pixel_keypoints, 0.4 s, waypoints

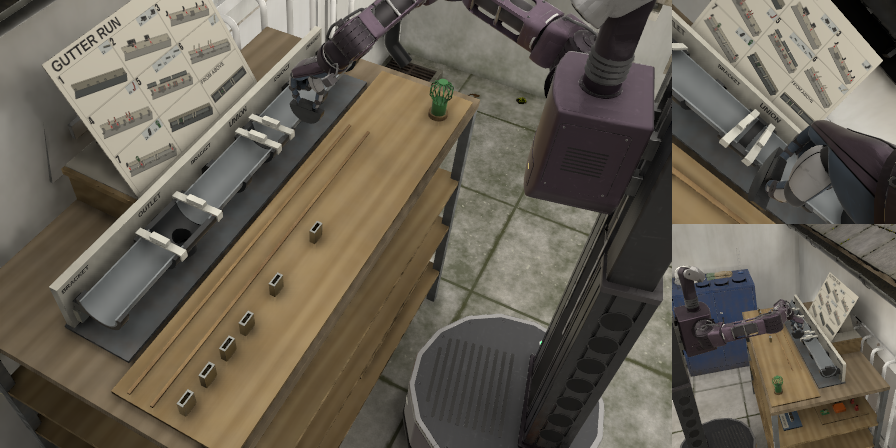R -61 -256 1468, -2 66 76, -87 -38 31, 16, tips 12 19 104, 13 58 105, 6 37 53, -8 35 47, -18 34 44. Base. Camera 1116, 2 -66 -75

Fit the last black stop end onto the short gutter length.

R469245499473319501466313498t501517495i502482495m500500500r500500500l500500500 B510547500
